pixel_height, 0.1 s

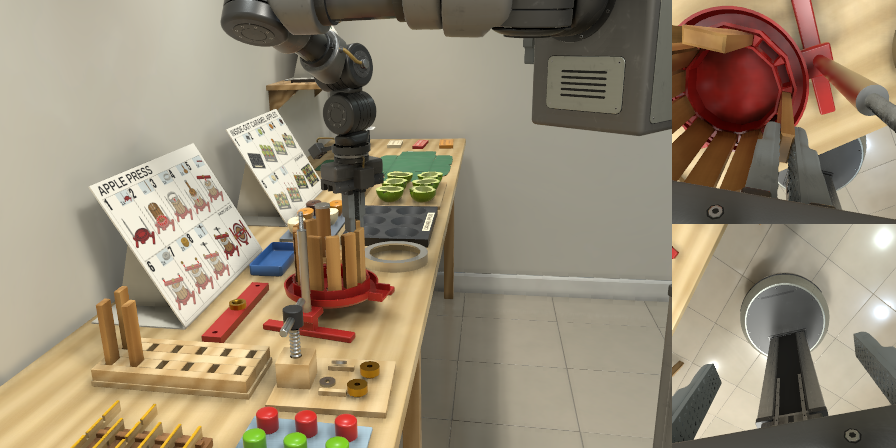R 390 68 1213, 0 100 0, 83 0 56, 110. L 18 355 1156, 0 100 0, 81 0 59, 9. Base. Camera 511, -1 29 96, 100 5 0

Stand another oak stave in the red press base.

R551054442 L353224154500500500515 B500500500
